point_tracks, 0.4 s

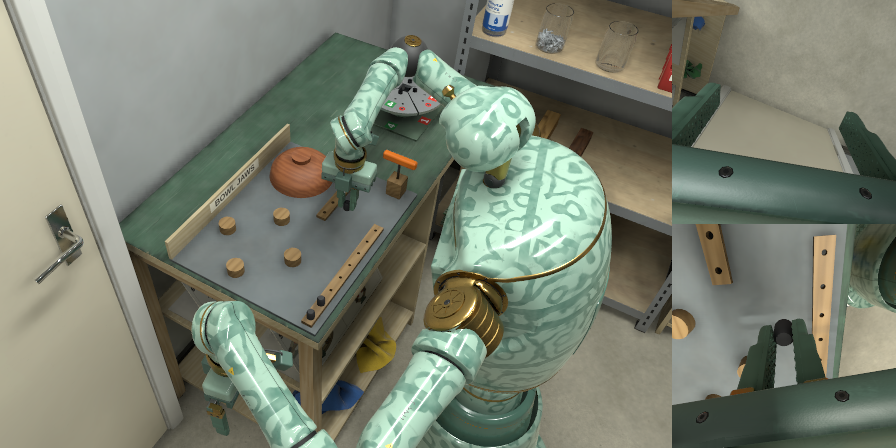R 26 -48 1468, -3 67 74, 93 29 -23, 17. L -166 293 1098, -1 68 73, -32 69 -65, 110. Base. Camera 1178, 2 -68 -74
0: (348.6, 162.5, 1.379)
1: (338.9, 199.4, 1.472)
2: (353.9, 203.9, 1.463)
10: (229.4, 358.7, 1.010)
11: (220.3, 430.3, 1.056)
12: (252.3, 363.9, 1.140)
base: (0.000, 0.000, 0.000)

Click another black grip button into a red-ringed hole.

0: (357.6, 124.1, 1.431)
1: (351.2, 162.8, 1.523)
2: (359.2, 165.1, 1.518)
10: (229.4, 358.7, 1.010)
11: (220.3, 430.4, 1.056)
12: (252.3, 364.0, 1.140)
